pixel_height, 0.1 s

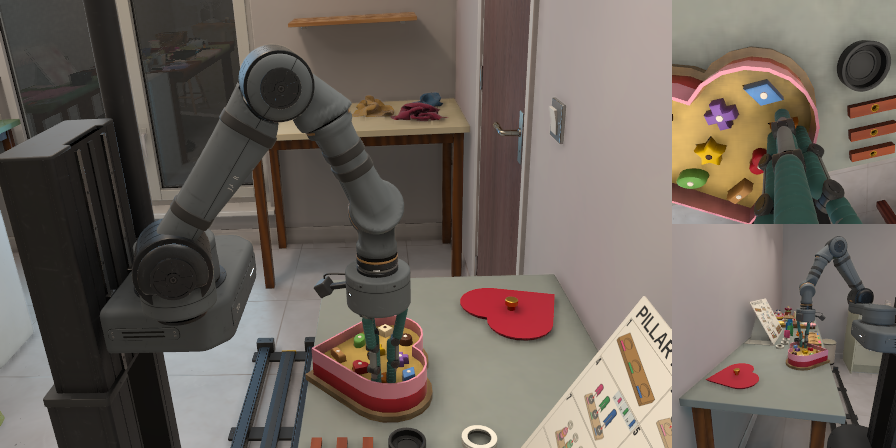R 38 637 883, 0 100 0, 46 0 -89, 17. Base. Camera 696, -2 38 92, 100 6 0

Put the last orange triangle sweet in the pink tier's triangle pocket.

R381375059500500500515 B500500500
